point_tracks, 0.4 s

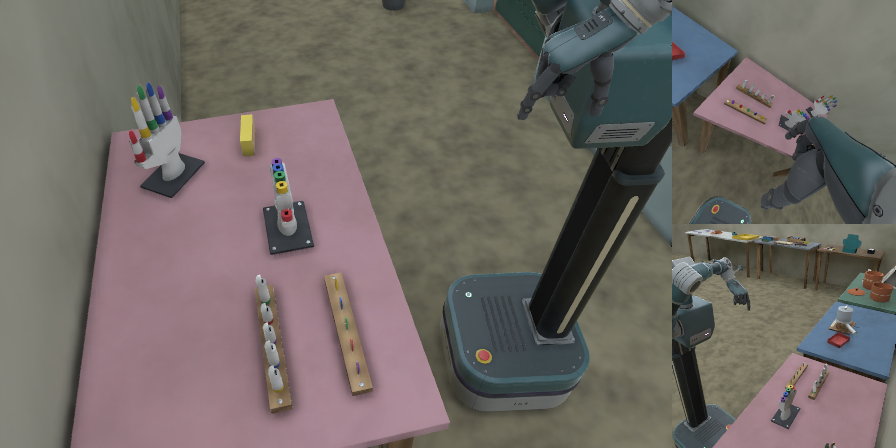R 322 -165 742, 4 67 74, -100 5 1, 62, tips 15 -6 124, 15 98 125, 6 44 74, -10 40 66, -22 39 60. Base. Camera 856, -4 -67 -74
0: (585.3, 30.2, 0.652)
1: (586.9, 107.4, 0.741)
2: (530.0, 110.4, 0.742)
3: (0.015, -0.006, 0.124)
4: (0.015, 0.098, 0.125)
5: (0.006, 0.044, 0.074)
6: (-0.010, 0.040, 0.066)
7: (-0.022, 0.039, 0.060)
base: (0.000, 0.000, 0.000)

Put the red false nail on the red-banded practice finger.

0: (585.1, 30.9, 0.653)
1: (576.1, 108.5, 0.742)
2: (540.1, 110.3, 0.743)
3: (0.015, 0.015, 0.124)
4: (0.015, 0.075, 0.125)
7: (-0.022, 0.039, 0.059)
